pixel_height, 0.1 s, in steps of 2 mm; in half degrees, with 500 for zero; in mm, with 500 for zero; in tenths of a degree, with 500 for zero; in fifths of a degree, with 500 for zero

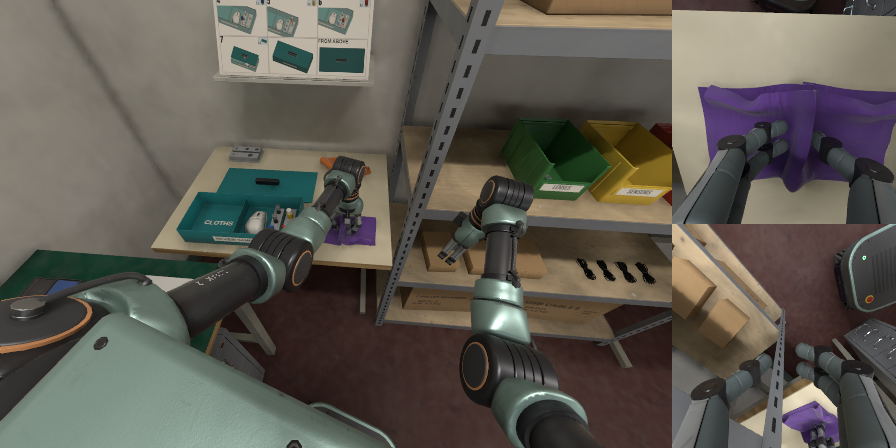R 310 596 403, -9 99 12, -68 2 -73, 26, tips 0 -22 145, 12 21 147, -12 21 146. L 37 672 544, 2 100 0, -99 2 11, 22, tips 0 37 145, 12 -4 147, -12 -2 147. Base. Head 22 50. Camera 1490, 0 77 64, 100 0 0

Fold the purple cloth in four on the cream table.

R450250447500500500501t500500500i500501500m500500500 L346229407499500500487t500488497i500507496m500507496 B500500500
